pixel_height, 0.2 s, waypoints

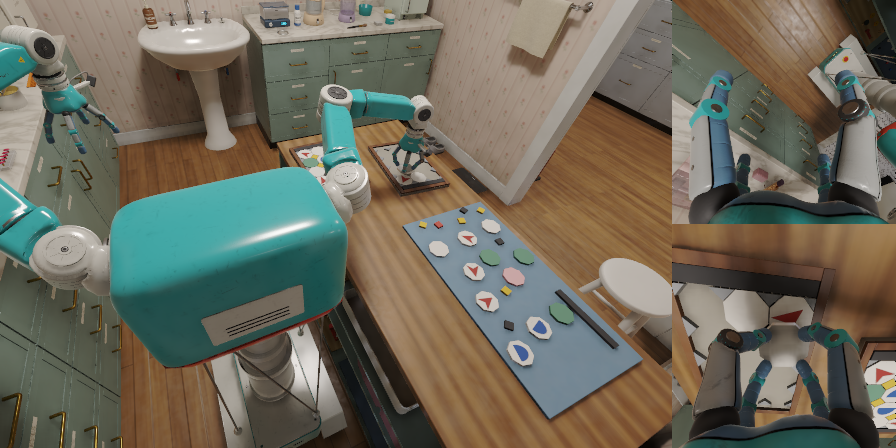R 299 697 948, 0 100 -2, -94 1 33, 43, tips 0 -27 123, 29 0 123, 0 30 123, -30 0 123. L -631 494 736, 0 100 0, 91 0 41, 126, tips 0 73 123, 73 0 123, 0 -73 123, -73 0 123. Base. Camera 768, 4 74 68, 100 -6 0

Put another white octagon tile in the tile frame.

R400163056501508500485t500522489i469500484m500466482r532500484 L083133273
